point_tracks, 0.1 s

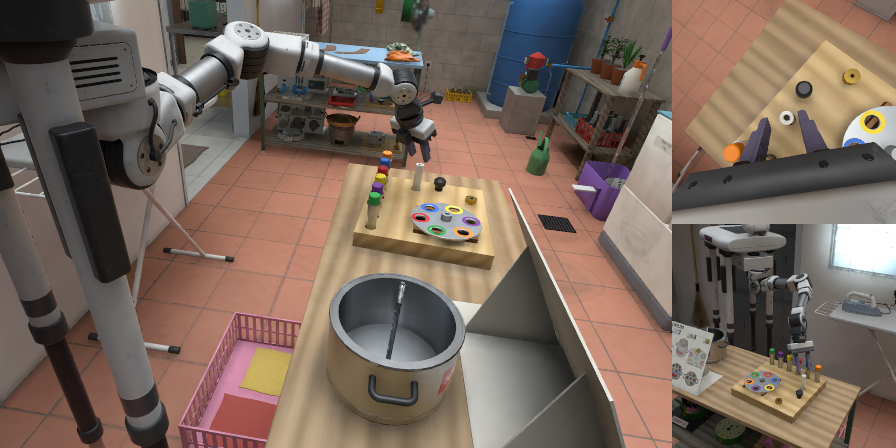R 226 -190 1145, 33 57 75, 66 43 -62, 39. Base. Camera 570, 7 -85 -52
0: (409.9, 119.5, 1.055)
1: (410.1, 149.5, 1.163)
2: (427.0, 156.7, 1.127)
base: (0.000, 0.000, 0.000)

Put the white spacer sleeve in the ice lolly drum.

0: (410.3, 129.8, 1.071)
1: (410.5, 158.4, 1.180)
2: (427.2, 165.8, 1.144)
